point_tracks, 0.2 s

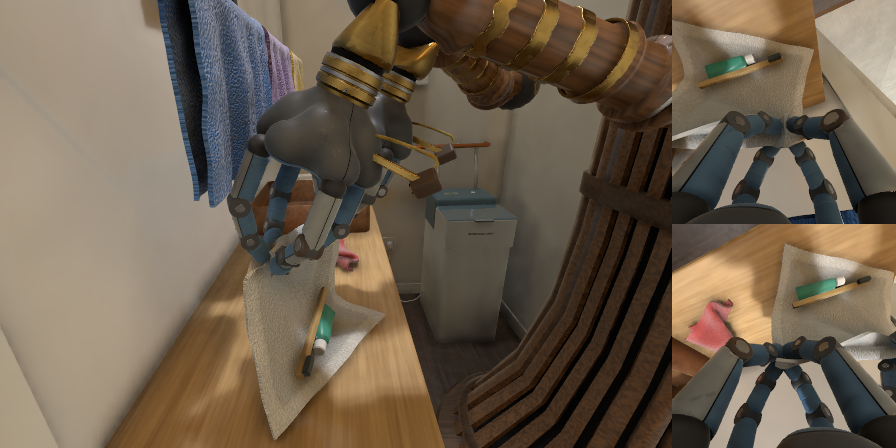R 2 -27 536, -39 85 36, -85 -19 -49, 5, tips 0 -13 176, 12 -3 175, -2 11 175, -14 3 176. L -67 32 381, -41 85 34, 35 49 -80, 14, tips 0 18 177, 16 0 175, 0 -15 175, -15 2 175. Base. Camera 1202, -3 -93 -36
0: (368.8, 135.4, 0.493)
1: (342.9, 208.0, 0.542)
2: (329.7, 204.7, 0.530)
3: (0.000, -0.013, 0.176)
4: (0.012, -0.003, 0.175)
5: (-0.002, 0.011, 0.175)
6: (-0.014, 0.003, 0.176)
10: (317.2, 153.6, 0.341)
11: (279.2, 259.6, 0.368)
12: (272.9, 243.1, 0.395)
13: (0.000, 0.018, 0.177)
14: (0.016, 0.000, 0.175)
15: (0.000, -0.015, 0.175)
16: (-0.015, 0.002, 0.175)
base: (0.000, 0.000, 0.000)

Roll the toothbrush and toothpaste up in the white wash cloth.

0: (368.9, 134.8, 0.492)
1: (341.8, 207.3, 0.540)
2: (331.1, 204.6, 0.530)
3: (0.000, -0.006, 0.172)
4: (0.002, 0.000, 0.169)
5: (0.000, 0.002, 0.169)
6: (-0.002, 0.000, 0.169)
10: (317.0, 151.8, 0.341)
11: (277.6, 254.7, 0.373)
12: (273.8, 244.9, 0.389)
13: (0.000, 0.011, 0.172)
14: (0.006, 0.000, 0.170)
15: (0.000, -0.005, 0.170)
16: (-0.006, 0.000, 0.170)
